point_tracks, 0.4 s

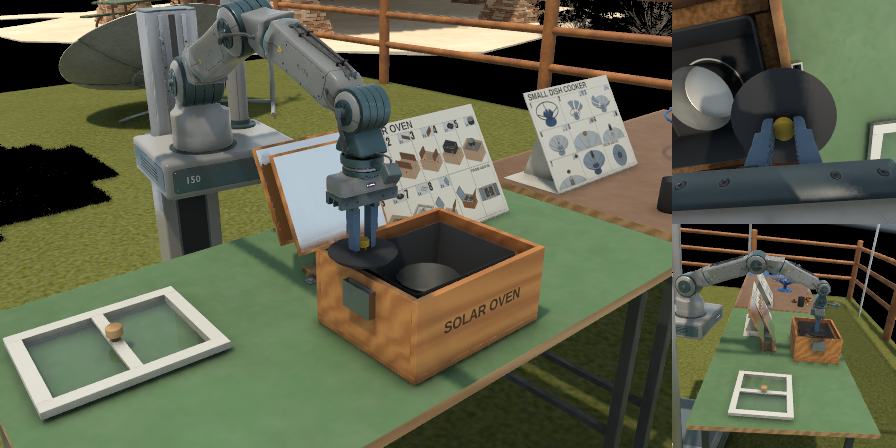R 44 28 1104, 2 92 39, -84 22 -50, 21. Base. Camera 656, -2 -92 -39
0: (361.1, 171.7, 1.058)
1: (371.0, 237.1, 1.114)
2: (351.1, 242.8, 1.094)
base: (0.000, 0.000, 0.000)

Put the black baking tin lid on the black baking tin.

0: (359.8, 171.6, 1.057)
1: (364.8, 238.5, 1.108)
2: (355.0, 241.3, 1.098)
base: (0.021, 0.001, 0.091)
